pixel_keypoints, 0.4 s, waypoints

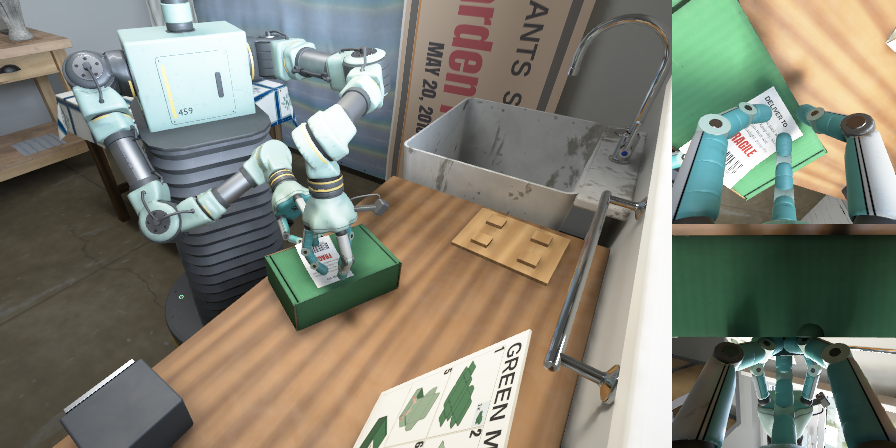R -48 39 785, 43 80 -42, 86 -51 -9, 2, tips 0 -9 146, 7 4 146, -8 5 146. L 0 80 711, 10 89 44, 47 35 -81, 29, tips 0 23 146, 20 -11 146, -19 -11 147. Base. Camera 1362, 0 -80 -60

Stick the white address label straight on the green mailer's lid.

R452461498471530499478524500t500502499i498499499m504497498 L489483510502578506489559512t500500501i500500500m500500500 B500500500
